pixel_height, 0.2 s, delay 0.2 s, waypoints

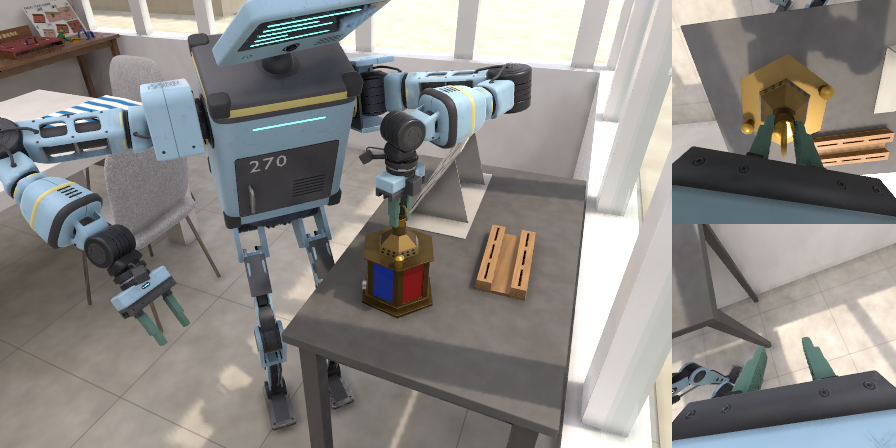R -364 706 701, 49 81 -32, -54 0 -84, 50. L 117 589 911, 0 100 0, 71 0 70, 27. Base. Camera 806, -2 55 84, 100 4 0

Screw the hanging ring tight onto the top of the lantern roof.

R172329099500500500500 L398217217500590500488 B500500500
